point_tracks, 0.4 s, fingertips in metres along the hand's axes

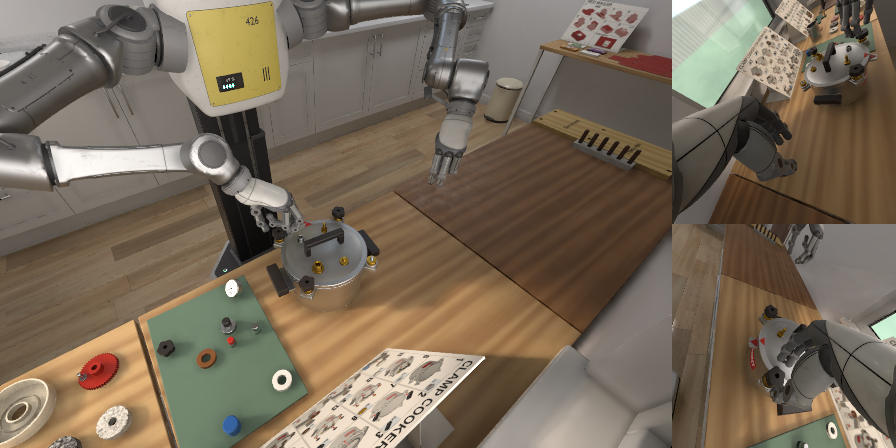R -138 5 738, -2 71 70, 100 0 3, 41, tips 14 22 134, 26 79 135, 7 79 136, -11 43 71. L 259 -128 799, -2 71 71, 30 -67 68, 32, tips 15 -27 135, 26 -74 136, 7 -75 136, -11 -43 71. Base. Camera 703, 2 -71 -71
0: (270.5, 185.0, 0.653)
1: (264.0, 225.2, 0.737)
2: (289.7, 225.1, 0.739)
3 thumb: (0.014, 0.022, 0.134)
4 index: (0.026, 0.079, 0.135)
5 middle: (0.007, 0.079, 0.136)
6 ring: (-0.011, 0.043, 0.071)
10: (448.4, 130.8, 0.714)
11: (436.1, 167.9, 0.817)
12: (434.6, 179.2, 0.782)
13 thumb: (0.015, -0.027, 0.135)
14 index: (0.026, -0.074, 0.136)
15 middle: (0.007, -0.075, 0.136)
16 ring: (-0.011, -0.043, 0.071)
base: (0.000, 0.000, 0.000)

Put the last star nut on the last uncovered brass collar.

0: (267.0, 160.3, 0.612)
1: (260.5, 205.8, 0.696)
2: (287.7, 205.8, 0.697)
3 thumb: (0.013, 0.022, 0.134)
4 index: (0.026, 0.078, 0.136)
5 middle: (0.007, 0.079, 0.135)
6 ring: (-0.011, 0.043, 0.070)
10: (448.3, 130.6, 0.715)
11: (436.0, 167.8, 0.817)
12: (434.5, 179.0, 0.782)
13 thumb: (0.014, -0.027, 0.134)
15 middle: (0.007, -0.075, 0.135)
